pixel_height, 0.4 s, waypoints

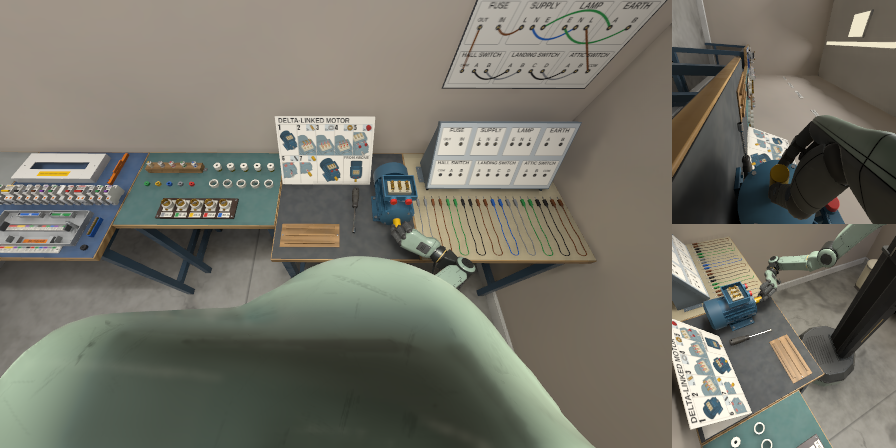R 248 829 438, -26 43 87, -87 -50 -1, 10, tips 21 36 148, 24 77 150, 8 54 76, -14 52 68. Base. Camera 914, 0 88 48, 100 0 0

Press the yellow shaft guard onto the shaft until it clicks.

R398227084500500500503t500498500i498502500m500499501r500499501 B500500500
